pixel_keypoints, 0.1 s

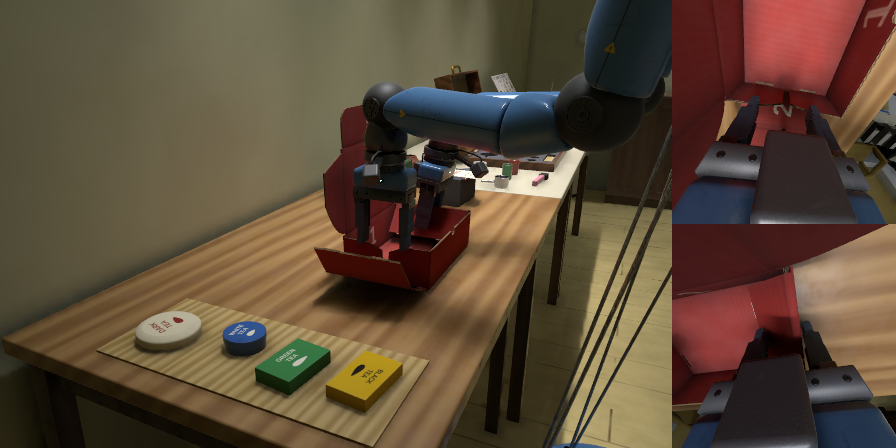R 189 -11 1122, -14 92 36, 47 -26 84, 50. L 82 25 924, 1 95 32, 87 14 -46, 67. Base. Camera 396, -2 -95 -31

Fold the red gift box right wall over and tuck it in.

R608421499580502517591488510 L548425502572533499524521502 B500500500
